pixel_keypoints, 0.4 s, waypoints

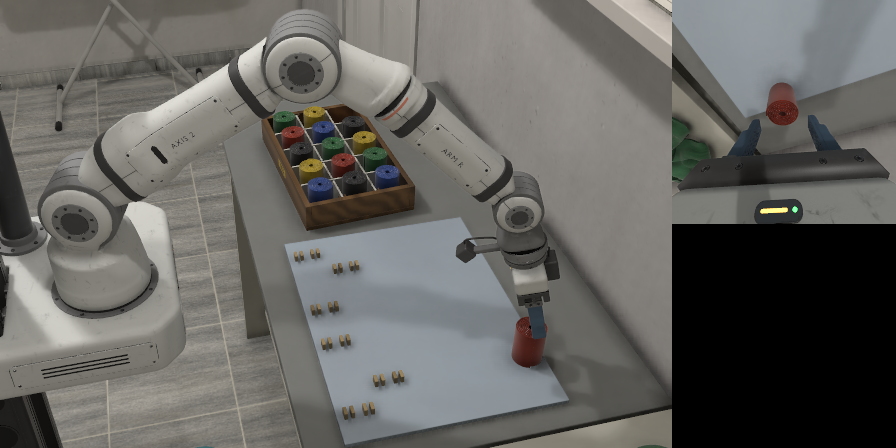R 315 142 1336, 25 77 58, 4 -61 79, 67. Base. Camera 1804, -1 -80 -60

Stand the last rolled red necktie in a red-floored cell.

R684567513698679512689622511
